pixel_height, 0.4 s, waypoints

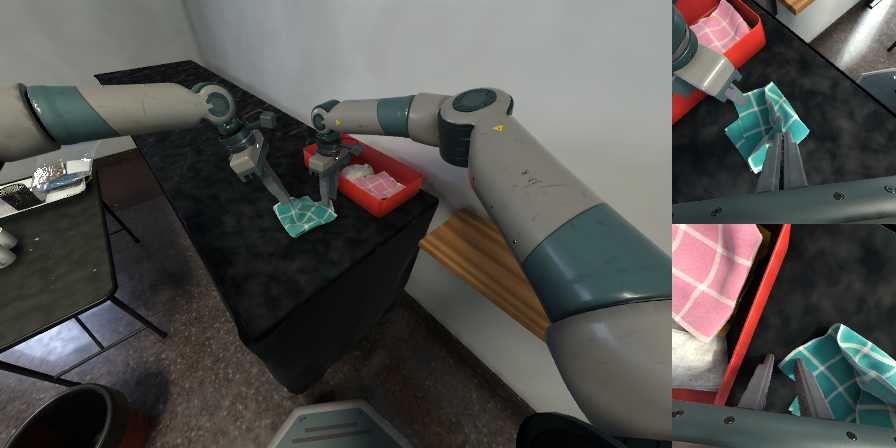R -21 510 608, -2 100 -3, -56 -3 -83, 32. L -135 411 491, 38 92 3, 7 0 -100, 2. Base. Head -6 46. Camera 523, 0 72 69, 100 0 0

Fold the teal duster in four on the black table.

R328198011500500500490 L283197111500500500498 B500500500
